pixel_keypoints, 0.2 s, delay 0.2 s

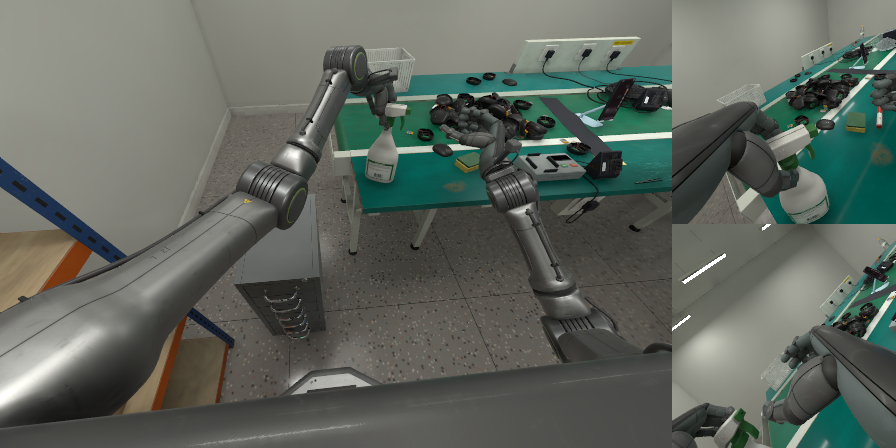R 322 -273 643, -64 -58 50, 75 -61 25, 71, tips 22 13 149, 25 102 149, 4 101 149, -15 100 145, -33 102 130. L 159 -318 719, 38 54 76, -36 84 -41, 33, tips 18 -26 148, 25 -76 149, 5 -78 149, -15 -75 145, -33 -77 130. Camera 583, 0 -63 -77

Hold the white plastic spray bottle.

R661374500611355506624339493t547610439i507567469m501574479r494567477l486539477 L542283500549349502554334497t500500500i500497500m500507500r500508500l500508500
